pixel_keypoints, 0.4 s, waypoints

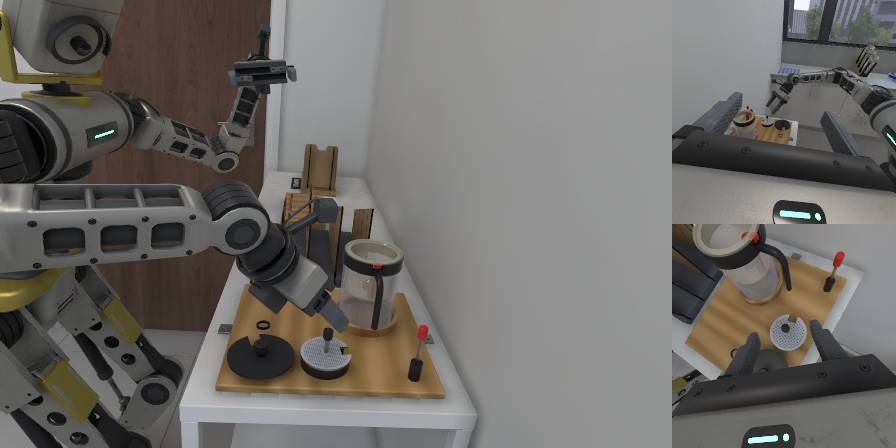R -23 116 569, 39 59 71, 69 32 -65, 70. L -147 -297 845, 22 43 -88, -98 13 -18, 110. Base. Camera 411, 10 -93 -35

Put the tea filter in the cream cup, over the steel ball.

R449583545478633515500657565 L424272500 B500500500
